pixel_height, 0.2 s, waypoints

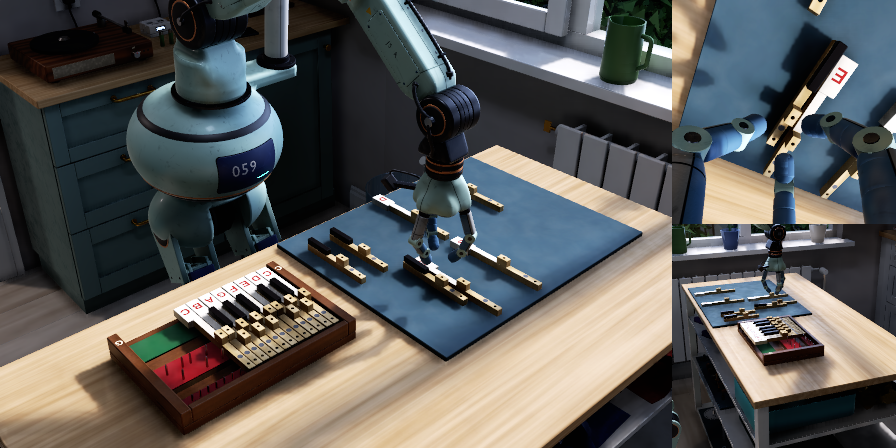R 164 742 1129, -1 100 0, 78 0 63, 34, tips 0 -25 147, 21 13 146, -22 13 147. Base. Camera 837, -1 52 85, 100 1 0

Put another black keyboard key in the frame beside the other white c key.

R437252092500500500501t500499500i501499500m500500500 B500500500
